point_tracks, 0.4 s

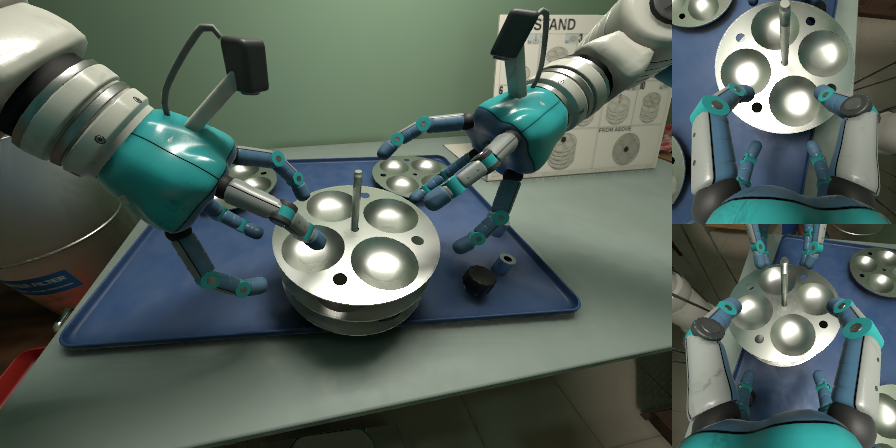R 96 -29 243, -75 61 26, 22 -13 97, 114, tips 0 -63 123, 64 0 123, 0 64 123, -64 0 124. L -56 10 221, 58 48 66, 74 4 -68, 86, tips 0 50 124, 49 0 123, 0 -49 123, -49 0 123. Base. Head -6 42. Camera 257, 0 -74 -67
0: (533.3, 114.5, 0.212)
1: (437.9, 196.9, 0.178)
2: (416.5, 195.1, 0.307)
3: (0.000, -0.063, 0.123)
4: (0.064, 0.000, 0.123)
5: (0.000, 0.064, 0.123)
6: (-0.064, 0.000, 0.124)
10: (135.3, 147.9, 0.142)
11: (314.1, 237.8, 0.185)
12: (251.8, 229.8, 0.257)
13: (0.000, 0.050, 0.124)
14: (0.049, 0.000, 0.123)
15: (0.000, -0.049, 0.123)
16: (-0.049, 0.000, 0.123)
base: (0.000, 0.000, 0.000)
head: (-0.104, 0.734)

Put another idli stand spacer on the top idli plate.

0: (541.2, 109.7, 0.208)
1: (444.1, 198.3, 0.182)
2: (422.9, 194.0, 0.300)
3: (0.000, -0.055, 0.123)
4: (0.056, 0.000, 0.123)
5: (0.000, 0.056, 0.123)
6: (-0.057, 0.000, 0.124)
10: (123.7, 141.2, 0.138)
11: (309.0, 234.7, 0.181)
12: (247.4, 227.6, 0.253)
16: (-0.050, 0.000, 0.123)
